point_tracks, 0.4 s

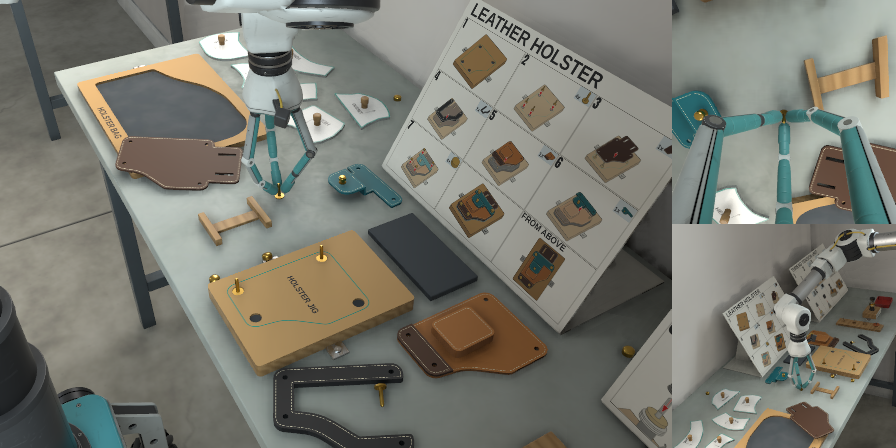R -89 -61 1128, 0 76 64, -96 -18 22, 6, tips 0 -9 200, 8 5 200, -8 5 200. Base. Camera 704, 0 -76 -64
0: (273.2, 117.4, 1.051)
1: (285.5, 185.0, 1.125)
2: (269.8, 182.2, 1.131)
3: (0.000, -0.009, 0.200)
4: (0.008, 0.005, 0.200)
5: (-0.008, 0.005, 0.200)
base: (0.000, 0.000, 0.000)

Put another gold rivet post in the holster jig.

0: (273.1, 114.3, 1.048)
1: (283.6, 182.1, 1.123)
2: (271.5, 179.9, 1.127)
3: (0.000, -0.003, 0.198)
4: (0.001, 0.000, 0.197)
5: (-0.001, 0.000, 0.197)
